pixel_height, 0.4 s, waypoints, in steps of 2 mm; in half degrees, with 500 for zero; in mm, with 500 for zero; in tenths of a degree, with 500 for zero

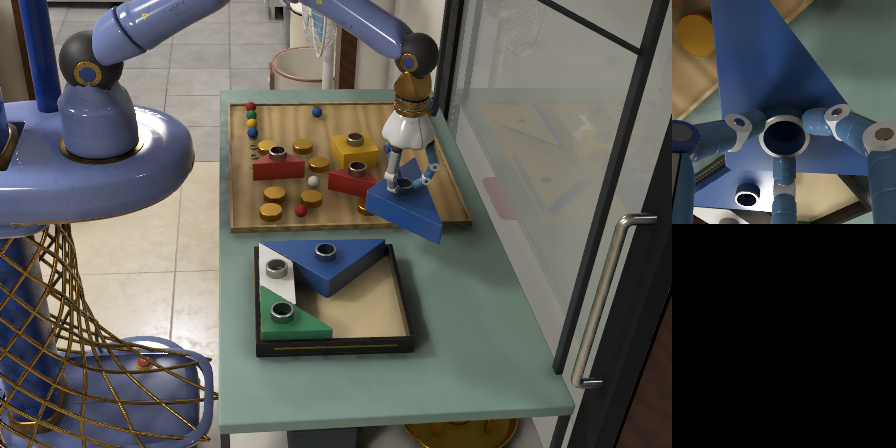R 162 815 1292, 1 100 1, 46 0 -89, 30, tips 0 -23 145, 21 11 145, -20 12 145. Base. Camera 1796, 3 58 82, 100 -5 0

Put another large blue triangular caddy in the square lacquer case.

R377229488499501500485t500521489i473486484m528484482
